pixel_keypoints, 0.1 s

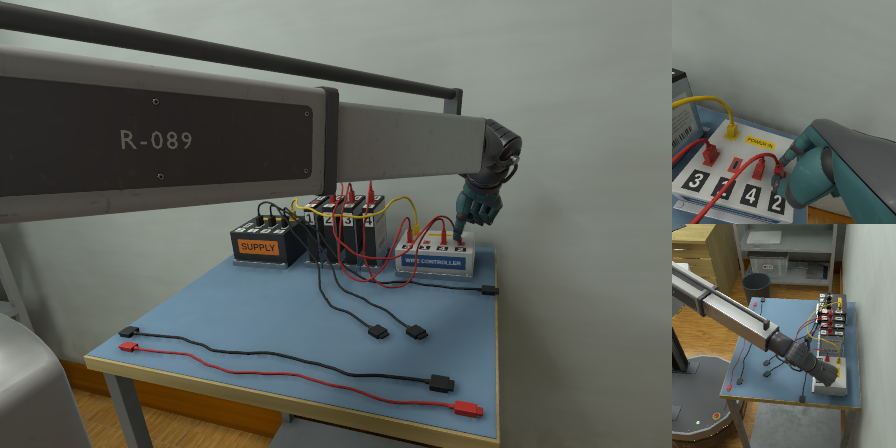R 255 17 831, -23 88 40, 52 -23 82, 0, tips 14 36 122, 16 63 122, 7 33 71, -8 29 64, -17 31 57. Base. Camera 386, -9 -95 -31

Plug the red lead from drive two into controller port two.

R642430493623513495626509495t501511496i501492498m500499499r500500499l501500501 B500500500
